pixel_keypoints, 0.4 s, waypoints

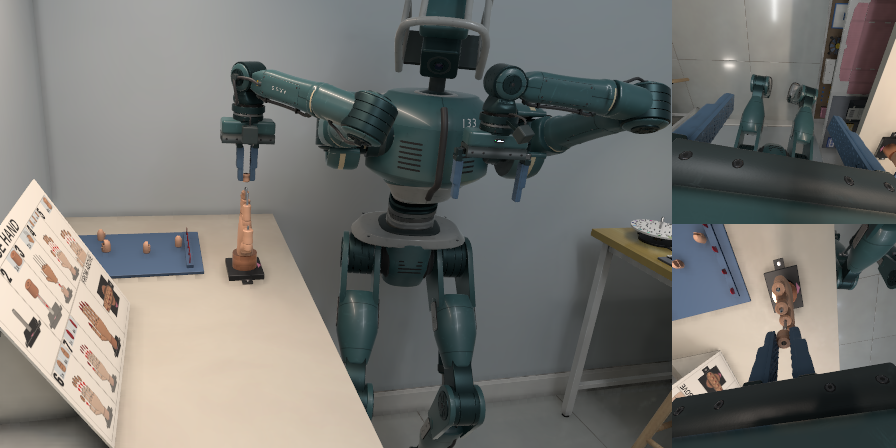R -196 -108 1264, -9 94 34, 96 -1 28, 15. L 287 -59 1109, -7 94 34, -100 -5 -8, 110. Base. Camera 586, 7 -94 -34

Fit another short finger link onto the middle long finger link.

R412347501404429502417429501 L658360500 B500500500
